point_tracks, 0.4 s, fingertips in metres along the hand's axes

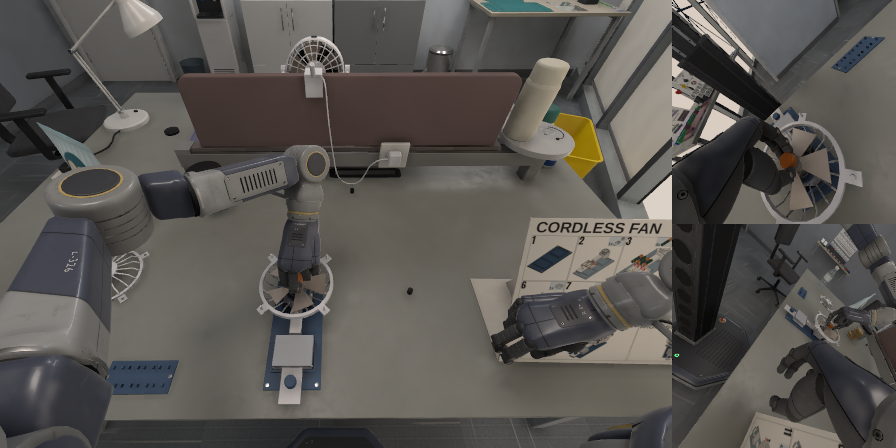R 302 209 469, 0 67 75, -100 0 0, 34, tips 15 22 125, 24 71 125, 6 71 125, -10 40 66, -21 39 60. L -84 111 606, 1 67 74, 13 -73 67, 17, tips 14 -30 124, 24 -62 125, 6 -62 125, -10 -43 56, -22 -42 51. Base. Head 0 48. Camera 622, 0 -67 -74
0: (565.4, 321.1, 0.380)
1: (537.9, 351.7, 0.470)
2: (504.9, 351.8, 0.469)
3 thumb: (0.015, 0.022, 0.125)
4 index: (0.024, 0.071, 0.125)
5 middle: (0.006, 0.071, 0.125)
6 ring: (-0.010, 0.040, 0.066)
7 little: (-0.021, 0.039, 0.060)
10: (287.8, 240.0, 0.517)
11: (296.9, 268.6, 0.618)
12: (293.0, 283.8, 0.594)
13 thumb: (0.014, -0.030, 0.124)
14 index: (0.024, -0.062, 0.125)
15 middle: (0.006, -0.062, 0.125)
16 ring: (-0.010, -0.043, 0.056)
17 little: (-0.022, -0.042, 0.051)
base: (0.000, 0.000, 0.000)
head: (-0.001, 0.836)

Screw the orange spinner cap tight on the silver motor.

0: (565.2, 321.0, 0.380)
1: (537.8, 351.7, 0.469)
2: (504.8, 351.8, 0.469)
3 thumb: (0.015, 0.023, 0.124)
7 little: (-0.021, 0.039, 0.059)
10: (287.7, 239.9, 0.517)
11: (297.3, 266.5, 0.622)
12: (292.4, 285.8, 0.590)
13 thumb: (0.014, -0.024, 0.124)
14 index: (0.024, -0.069, 0.125)
15 middle: (0.006, -0.069, 0.126)
16 ring: (-0.010, -0.042, 0.057)
17 little: (-0.022, -0.042, 0.052)
head: (-0.003, 0.836)
